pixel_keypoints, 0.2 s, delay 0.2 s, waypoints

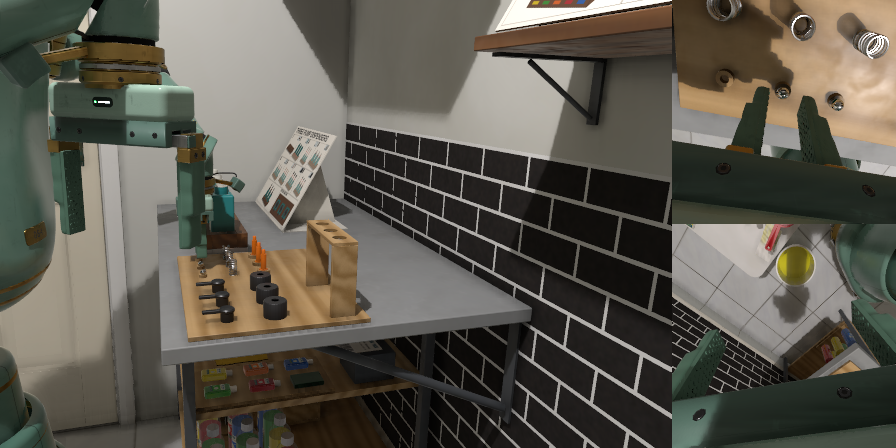R -182 2 473, -3 97 23, -96 -10 27, 110. L -282 54 1127, -1 97 23, 31 22 -92, 26. Base. Camera 375, 3 -97 -23

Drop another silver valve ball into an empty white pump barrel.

R287292499359514499234491499 L364468505366556505364547505 B500500500
